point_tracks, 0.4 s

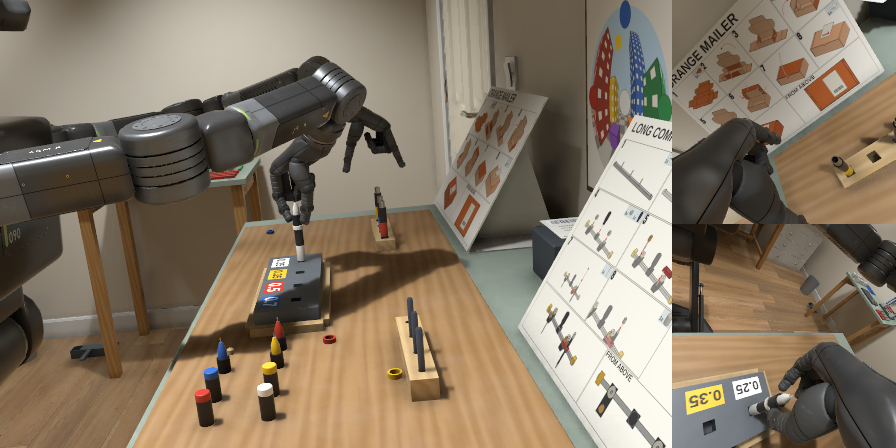R -66 -14 1126, 10 97 24, -72 -10 69, 12, tips 15 28 124, 15 66 125, 7 43 74, -10 40 66, -22 39 60. L 81 -125 1428, 10 97 24, -100 9 2, 71, tips 16 12 123, 16 -104 124, 6 -44 74, -10 -40 66, -22 -39 60. Base. Camera 371, -10 -97 -24
0: (286.8, 142.3, 1.098)
1: (301.8, 215.2, 1.115)
2: (288.7, 213.5, 1.137)
3: (0.015, 0.028, 0.124)
4: (0.015, 0.066, 0.125)
5: (0.007, 0.043, 0.074)
6: (-0.010, 0.040, 0.066)
7: (-0.022, 0.039, 0.060)
10: (368.8, 106.0, 1.399)
11: (352.0, 165.7, 1.429)
12: (395.2, 161.5, 1.427)
13: (0.016, 0.012, 0.123)
14: (0.016, -0.104, 0.124)
15: (0.006, -0.044, 0.074)
16: (-0.010, -0.040, 0.066)
17: (-0.022, -0.039, 0.060)
base: (0.000, 0.000, 0.000)

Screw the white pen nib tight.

0: (287.2, 143.2, 1.097)
1: (302.0, 216.1, 1.114)
2: (289.2, 214.4, 1.136)
5: (0.007, 0.043, 0.073)
10: (368.9, 106.0, 1.397)
11: (352.0, 165.7, 1.427)
12: (395.4, 161.6, 1.425)
13: (0.015, 0.012, 0.123)
14: (0.015, -0.105, 0.124)
17: (-0.021, -0.039, 0.059)
